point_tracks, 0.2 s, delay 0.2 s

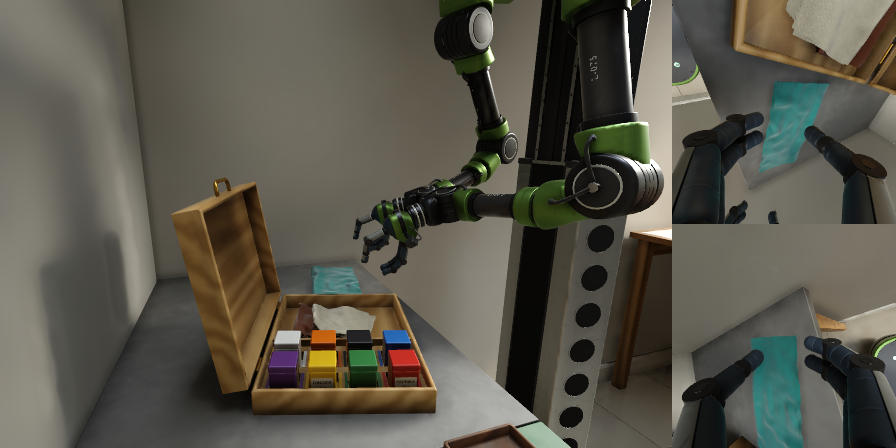R 93 52 1131, -54 70 48, 84 51 20, 44, tips 0 -31 146, 12 30 147, -12 30 147. L 104 101 914, -51 80 31, -85 -43 -30, 44, tips 0 31 145, 12 -30 147, -12 -30 147. Base. Camera 399, 0 -98 -22
0: (387.0, 212.8, 1.073)
1: (355.9, 234.3, 1.124)
2: (372.4, 244.4, 1.137)
3: (0.000, -0.031, 0.146)
4: (0.012, 0.030, 0.147)
5: (-0.012, 0.030, 0.147)
10: (401.7, 224.8, 0.877)
11: (364.9, 256.9, 0.905)
12: (385.3, 266.8, 0.924)
13: (0.000, 0.031, 0.145)
14: (0.012, -0.030, 0.147)
15: (-0.012, -0.030, 0.147)
base: (0.000, 0.000, 0.000)

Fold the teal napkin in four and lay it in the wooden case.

0: (386.1, 212.4, 1.072)
1: (355.0, 234.0, 1.124)
2: (372.0, 244.7, 1.134)
4: (0.012, 0.031, 0.147)
5: (-0.012, 0.031, 0.147)
10: (400.5, 222.7, 0.867)
11: (361.4, 252.0, 0.901)
12: (382.0, 263.9, 0.918)
13: (0.000, 0.032, 0.145)
